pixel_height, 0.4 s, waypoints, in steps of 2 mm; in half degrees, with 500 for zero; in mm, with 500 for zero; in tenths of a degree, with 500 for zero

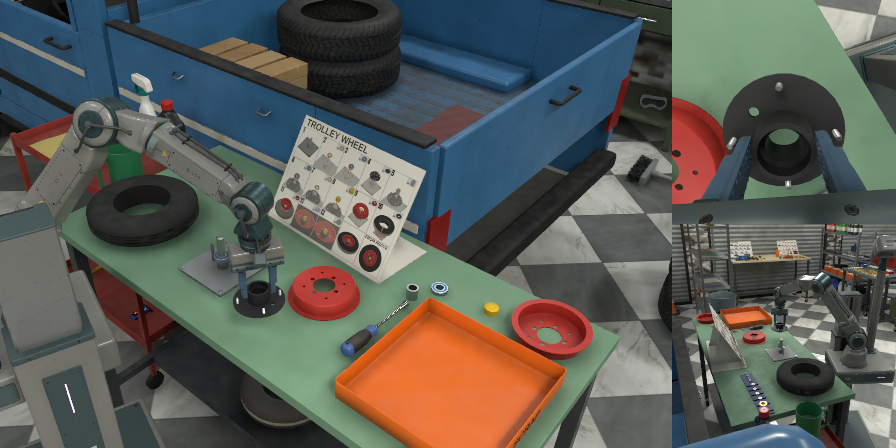R -158 953 1122, 0 100 -1, -95 0 -31, 52. Base. Camera 1939, 1 57 82, 100 -1 0

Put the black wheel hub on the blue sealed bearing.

R229227525500519500488 B500500500
